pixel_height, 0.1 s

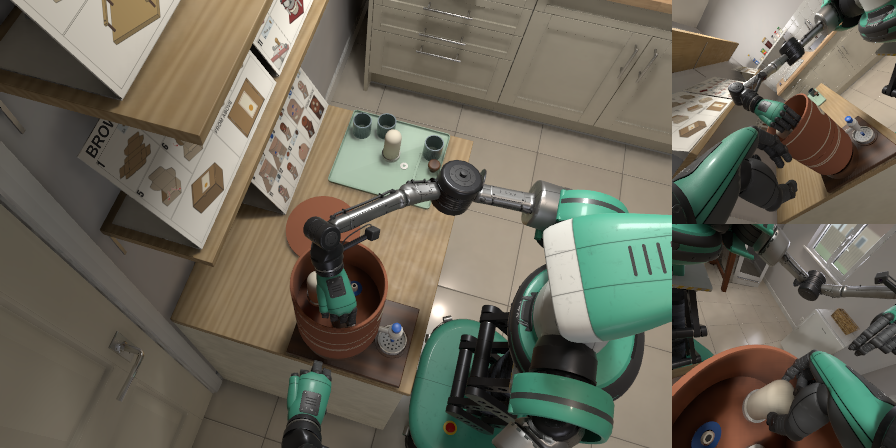R 13 1241 391, 0 100 1, 29 1 -96, 28, tips 16 16 124, 16 75 125, 6 43 71, -10 40 63, -21 39 57. L -45 1168 207, -11 95 29, -24 26 -93, 24, tips 15 -27 124, 23 -67 125, 6 -66 125, -10 -40 66, -22 -40 59. Base. Camera 1556, 0 90 43, 100 0 0

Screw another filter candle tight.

R342308313500545500485t501532491i503471491m500500498r500500498l501501497 L314387388500500500499t500499500i500500500m500500500r500500500l501500499 B500500500
